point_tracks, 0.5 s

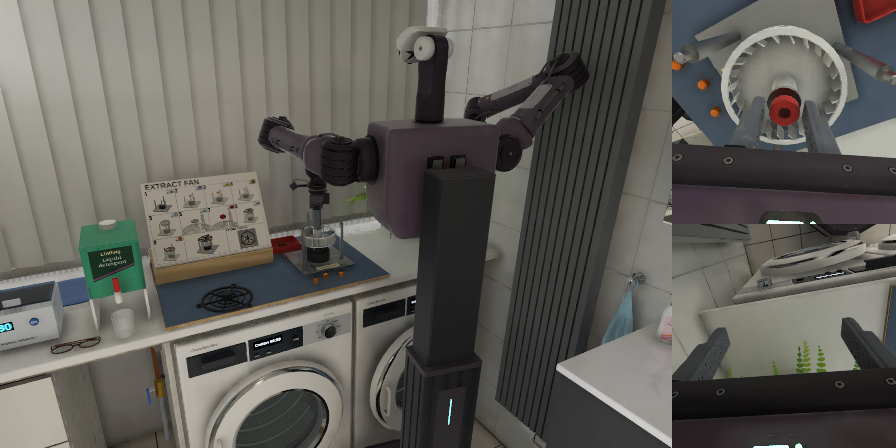R 473 -122 1567, 0 94 34, -93 12 -35, 110. L -69 -5 1665, 0 94 35, 5 -35 94, 37. Base. Camera 739, 0 -94 -34
0: (471.8, 154.9, 1.526)
1: (483.2, 186.7, 1.590)
2: (452.9, 190.3, 1.545)
10: (316.2, 190.9, 1.624)
11: (317.3, 219.1, 1.692)
12: (316.0, 224.2, 1.638)
base: (0.000, 0.000, 0.000)

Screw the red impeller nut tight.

0: (472.0, 154.7, 1.526)
1: (483.3, 186.6, 1.590)
2: (453.0, 190.2, 1.545)
10: (316.4, 190.8, 1.624)
11: (310.3, 220.2, 1.678)
12: (323.3, 222.7, 1.652)
